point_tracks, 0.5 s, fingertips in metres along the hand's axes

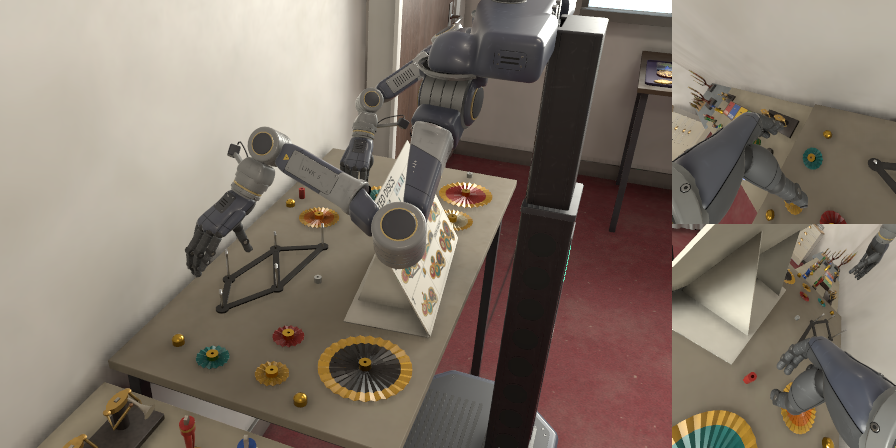R 69 -91 1814, 0 87 50, -29 48 -83, 30, tips 15 24 124, 24 69 125, 6 69 126, -10 40 66, -21 39 60. L -224 62 1311, 0 86 50, 83 -28 49, 96, tips 15 12 123, 21 -106 124, 4 -106 125, -13 -107 122, -28 -104 102. Base. Camera 1735, 0 -86 -50
0: (361.8, 148.1, 1.754)
1: (363.3, 185.2, 1.835)
2: (358.3, 193.4, 1.793)
3 thumb: (0.015, 0.024, 0.124)
4 index: (0.024, 0.069, 0.125)
5 middle: (0.006, 0.069, 0.126)
6 ring: (-0.010, 0.040, 0.066)
7 little: (-0.021, 0.039, 0.060)
10: (214.2, 200.4, 1.250)
11: (246.4, 245.9, 1.339)
12: (192.0, 264.2, 1.283)
13 thumb: (0.015, 0.012, 0.123)
14 index: (0.021, -0.106, 0.124)
15 middle: (0.004, -0.106, 0.125)
16 ring: (-0.013, -0.107, 0.122)
17 little: (-0.028, -0.104, 0.102)
base: (0.000, 0.000, 0.000)

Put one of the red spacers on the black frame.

0: (370.4, 153.9, 1.751)
1: (370.1, 190.8, 1.832)
2: (368.2, 199.4, 1.789)
7 little: (-0.021, 0.039, 0.059)
10: (214.3, 200.4, 1.250)
11: (246.5, 245.9, 1.339)
12: (192.1, 264.2, 1.283)
